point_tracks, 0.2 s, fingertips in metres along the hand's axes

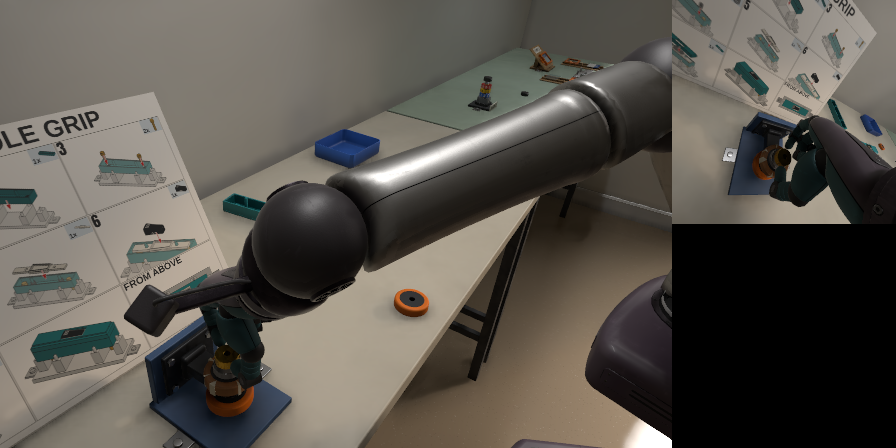R -108 140 502, -7 86 51, -57 -45 68, 17, tips 17 25 107, 17 69 108, 6 44 74, -10 41 66, -21 39 59. Base. Camera 1263, 7 -85 -52
0: (224.2, 264.6, 0.441)
1: (237.8, 371.3, 0.490)
2: (222.7, 348.2, 0.515)
3 thumb: (0.017, 0.025, 0.107)
4 index: (0.017, 0.069, 0.108)
5 middle: (0.006, 0.044, 0.074)
6 ring: (-0.010, 0.041, 0.066)
7 little: (-0.021, 0.039, 0.059)
base: (0.000, 0.000, 0.000)

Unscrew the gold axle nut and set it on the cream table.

0: (223.7, 266.0, 0.440)
1: (237.2, 371.7, 0.490)
2: (222.6, 349.6, 0.514)
3 thumb: (0.017, 0.027, 0.107)
4 index: (0.017, 0.066, 0.108)
